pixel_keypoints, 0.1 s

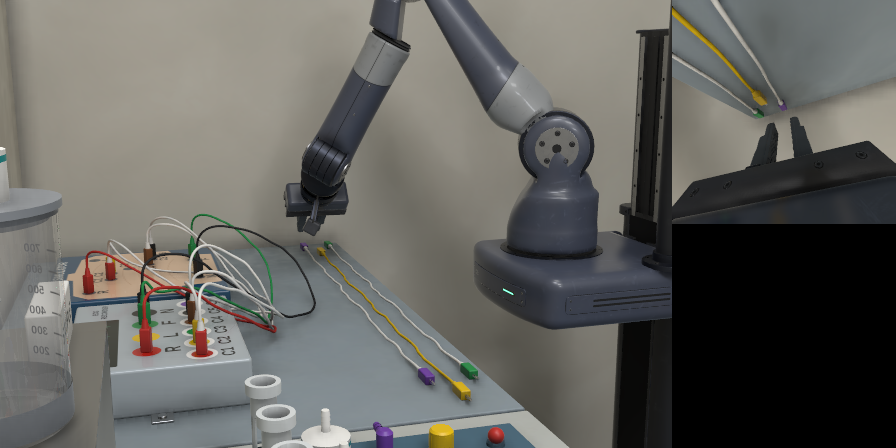R -52 1 1600, -16 48 86, -98 4 -21, 21. Base. Camera 1237, -2 -98 -20

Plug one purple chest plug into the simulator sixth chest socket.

R481466508481509509462512508 B500500500
